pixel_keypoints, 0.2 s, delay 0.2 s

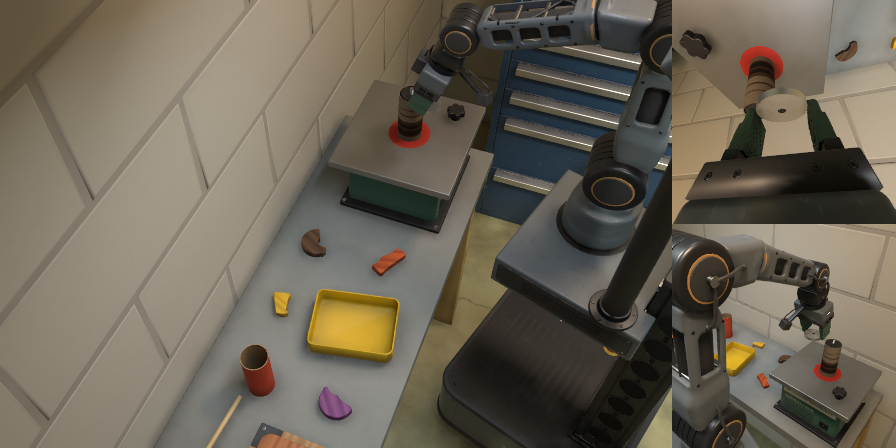R 173 -251 1406, -26 46 85, -44 73 -53, 53. Camera 1287, -4 -61 -79

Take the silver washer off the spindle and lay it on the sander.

R616320535597359529588391532
